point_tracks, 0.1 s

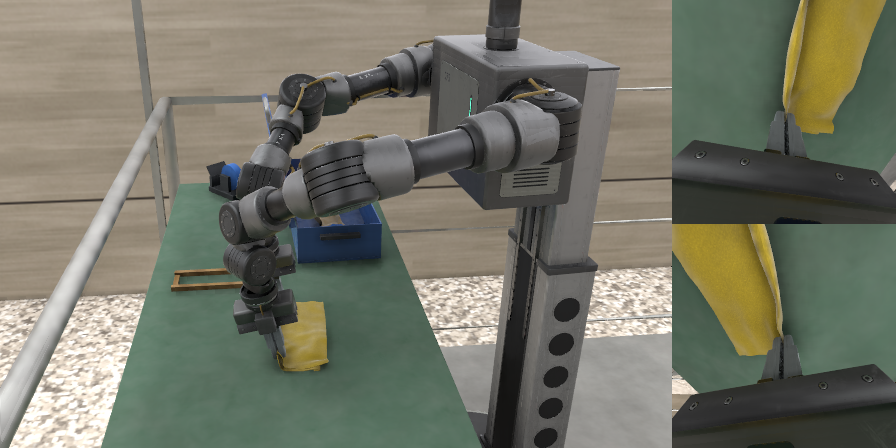R -125 165 1464, 19 85 48, -98 21 3, 2. L -110 243 1295, 20 85 49, 98 -22 -3, 2. Base. Camera 786, 0 -91 -41
0: (263.9, 253.0, 1.406)
1: (282.4, 298.0, 1.464)
2: (272.4, 300.1, 1.464)
10: (261.5, 300.0, 1.237)
11: (283.2, 348.5, 1.295)
12: (271.8, 350.9, 1.295)
base: (0.000, 0.000, 0.000)

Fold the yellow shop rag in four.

0: (271.1, 244.7, 1.399)
1: (289.1, 290.3, 1.457)
2: (278.9, 292.3, 1.458)
10: (270.5, 290.4, 1.230)
11: (290.6, 340.0, 1.288)
12: (279.4, 342.2, 1.288)
